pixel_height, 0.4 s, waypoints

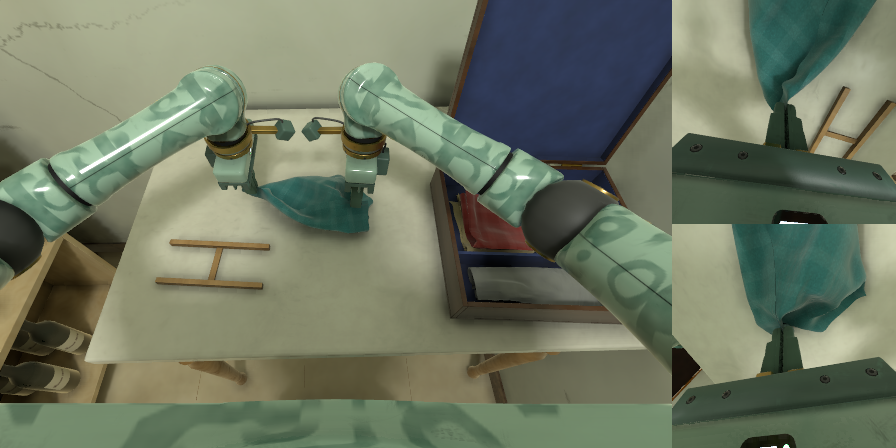R 38 491 361, -3 99 -12, 7 12 99, 2. L -161 483 386, 0 99 10, -1 10 -99, 2. Base. Head 0 58. Camera 567, 0 85 53, 100 0 0

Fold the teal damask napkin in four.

R373183116517497498501 L258173119506500500502 B500500500
